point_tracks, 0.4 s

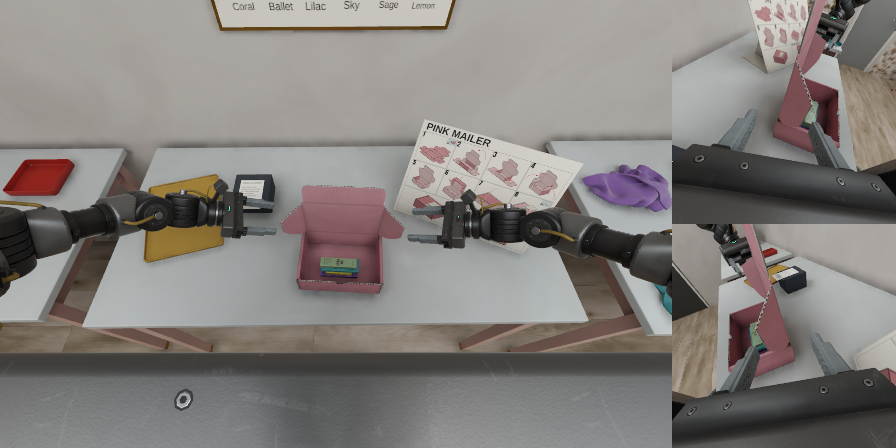R 207 1 762, -87 0 49, 28 -83 49, 72. L -174 -16 773, 89 8 44, 17 85 -50, 72. Base. Head 0 59. Camera 830, 0 -52 -86
0: (464.3, 223.5, 0.703)
1: (411.6, 238.5, 0.739)
2: (416.7, 209.4, 0.784)
10: (221.0, 212.6, 0.720)
11: (270.4, 232.1, 0.750)
12: (268.4, 202.8, 0.796)
base: (0.000, 0.000, 0.000)
head: (-0.001, 1.029)

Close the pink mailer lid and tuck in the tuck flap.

0: (462.1, 206.4, 0.727)
1: (414.9, 230.4, 0.750)
2: (412.0, 201.1, 0.797)
10: (225.0, 195.8, 0.743)
11: (268.3, 223.4, 0.761)
12: (273.8, 194.8, 0.808)
